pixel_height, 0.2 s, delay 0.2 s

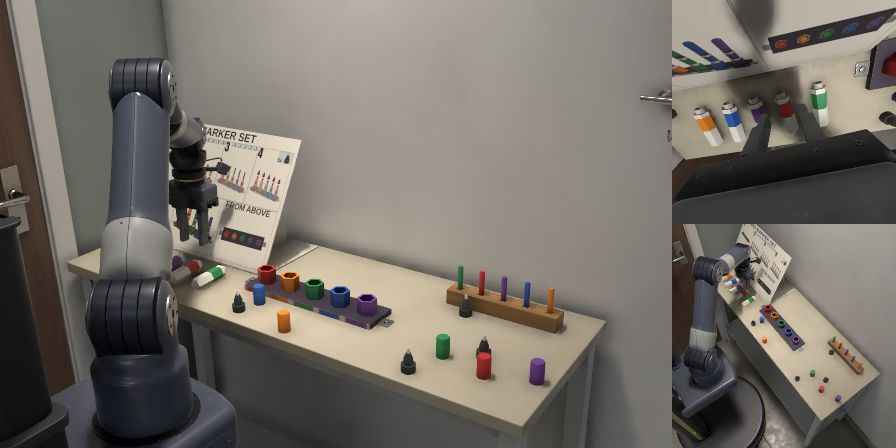R -324 613 1511, -2 100 -3, 86 0 -51, 42. Base. Camera 693, -1 37 93, 100 3 0

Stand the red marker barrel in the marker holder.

R193253041499500500500 B500500500
